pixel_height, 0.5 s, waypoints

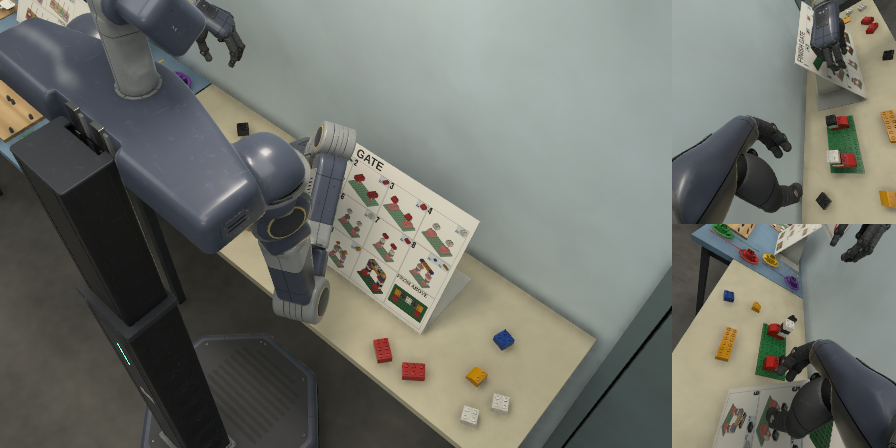R -85 1136 975, -3 100 -3, -51 1 86, 43, tips 15 18 124, 24 75 125, 6 76 126, -10 40 66, -21 39 60. L -274 1016 1246, 0 100 0, -97 0 22, 42, tips 15 -18 125, 24 -75 125, 6 -75 125, -10 -41 66, -21 -39 59. Base. Camera 1328, 0 80 60, 100 1 0

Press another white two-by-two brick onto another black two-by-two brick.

R357238164500541499499t500500500i500500500m501500500r500500500l500500500 L219057311500500500501t500500500i500500500m500499500r500500499l501500500 B500500500
